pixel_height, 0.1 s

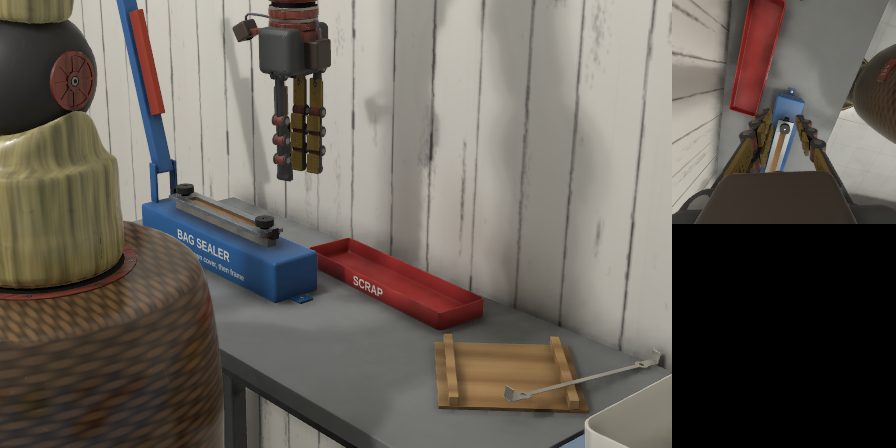R -52 389 1375, 1 100 0, -54 0 -84, 38. Camera 576, 0 33 94, 100 0 0

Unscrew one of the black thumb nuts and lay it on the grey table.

R280162180500520500500
